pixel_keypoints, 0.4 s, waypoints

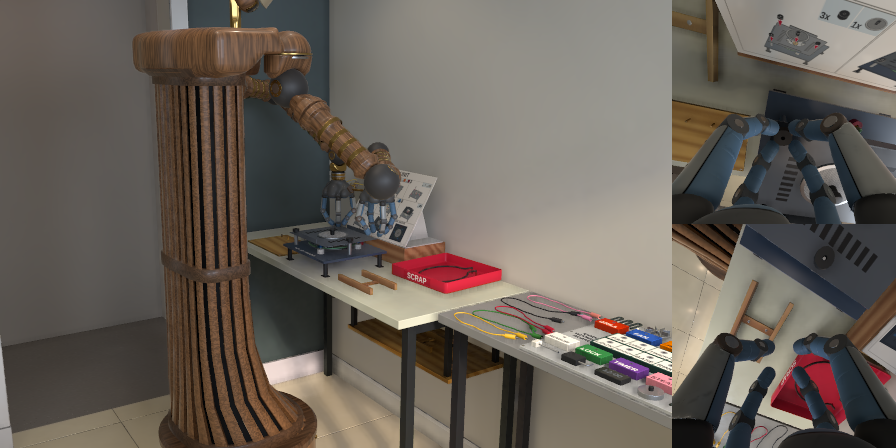R 148 23 2618, -1 98 22, 96 -6 29, 43, tips 0 -32 179, 32 0 179, 0 31 179, -32 0 179. L 9 -10 2996, 0 97 22, 100 0 0, 27, tips 0 23 177, 23 0 177, 0 -24 178, -23 0 178. Base. Camera 789, 0 -98 -22

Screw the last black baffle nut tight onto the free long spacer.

R540460500530509499548507501t500501500i500500500m500500500r500500500 L501453500506494507496497493t500506501i506500502m500495500r494500501 B500500500
